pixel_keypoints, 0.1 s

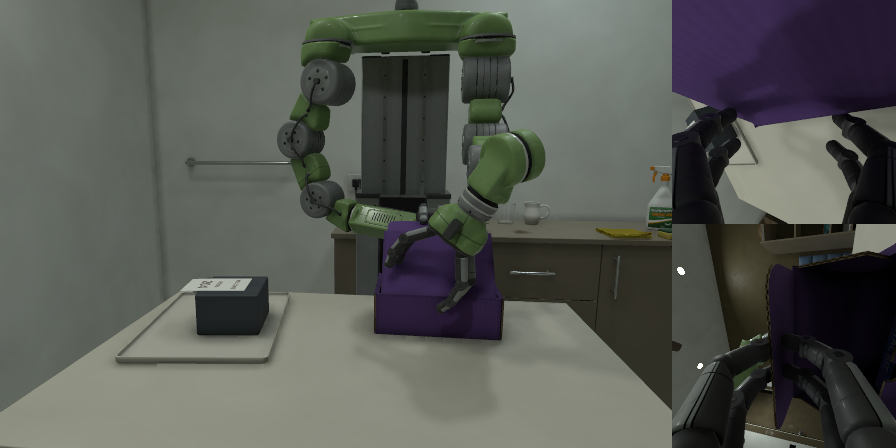R 190 6 964, -16 -5 -99, -3 100 -5, 0, tips 18 -9 146, 18 4 145, -18 4 145, -18 -9 146. L 145 97 842, -48 78 39, 70 61 -37, 99, tips 19 58 146, 18 -57 146, -18 -57 147, -18 57 147. Base. Camera 341, 0 -99 -17

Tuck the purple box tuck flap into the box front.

R593519499595503501595518499t500523487i500471482m500475485r500531481 L623502500609617502559552499t501500500i500500500m500500500r500500500 B500500500
